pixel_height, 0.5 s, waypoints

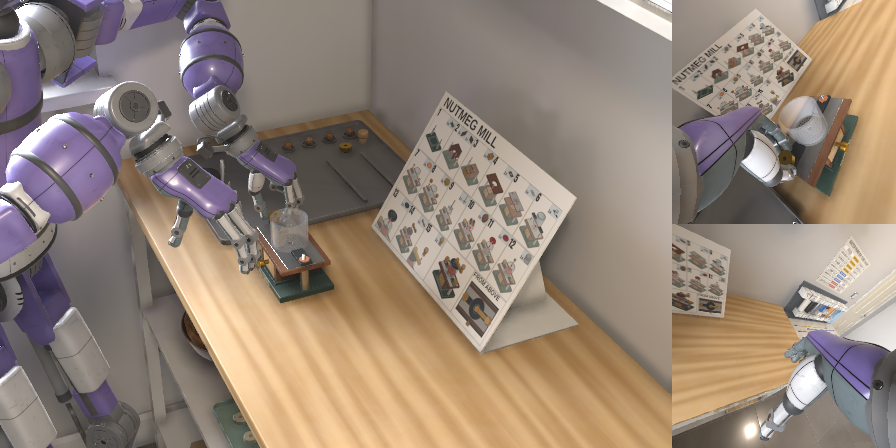R -170 805 1207, 0 100 0, 93 0 -36, 96, tips 15 -12 123, 21 106 124, 4 106 125, -13 107 122. L -115 1030 1656, 0 100 0, -98 0 17, 20, tips 16 -29 124, 23 -63 125, 6 -64 125, -10 -42 57. Base. Camera 1120, 0 54 84, 100 0 0

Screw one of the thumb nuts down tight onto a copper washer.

R213247315500500500500 L275213091500499500508t500504500i500496500m500496500r500500500 B500500500
